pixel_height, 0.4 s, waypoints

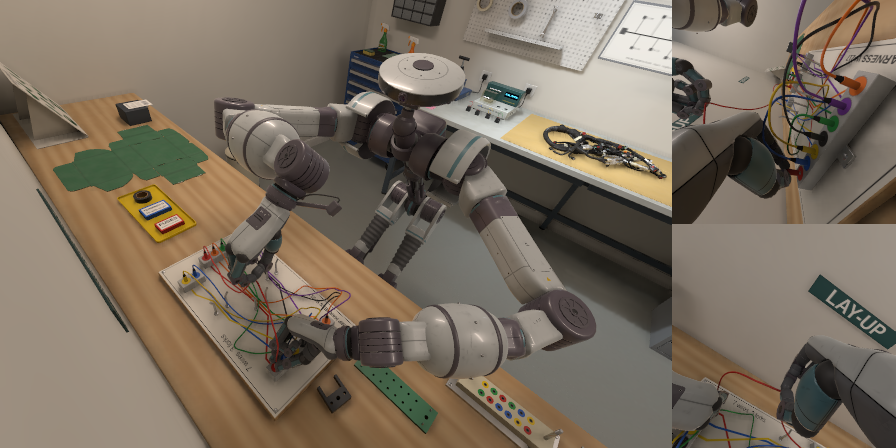R -117 522 387, -11 99 -10, -67 -15 -72, 0, tips 24 51 134, 28 65 136, 9 56 78. L -51 697 296, -56 76 -32, 71 24 -66, 0, tips 19 -49 152, 24 -70 156, 9 -56 79. Base. Camera 777, 7 67 74, 99 -11 0

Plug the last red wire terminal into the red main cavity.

R251278254500500500500t504522485i505479485m500500501 L278364066500500500500t504486495i503520493m500500500 B500500500
